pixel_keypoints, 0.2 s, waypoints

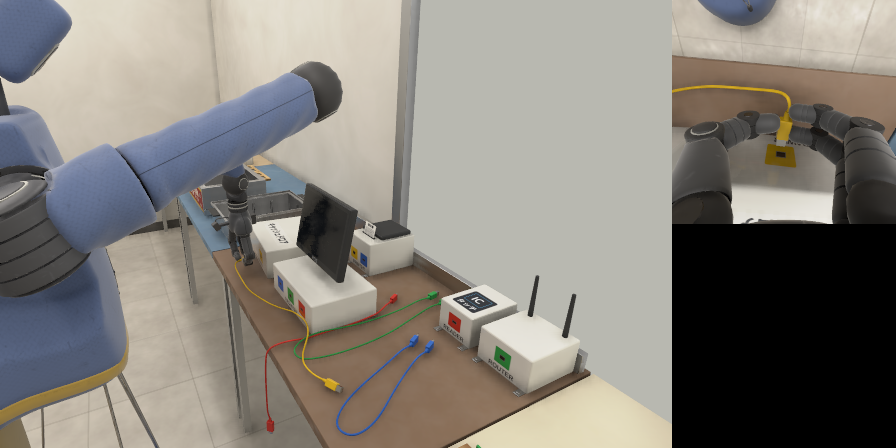R -290 118 1379, 2 92 40, -48 -34 80, 9, tips 0 -16 158, 15 15 159, -15 16 159. Base. Camera 658, 0 -93 -37

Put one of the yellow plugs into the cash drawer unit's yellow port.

R404503500410556503408552498t500507496i500495498m500494497 B500500500
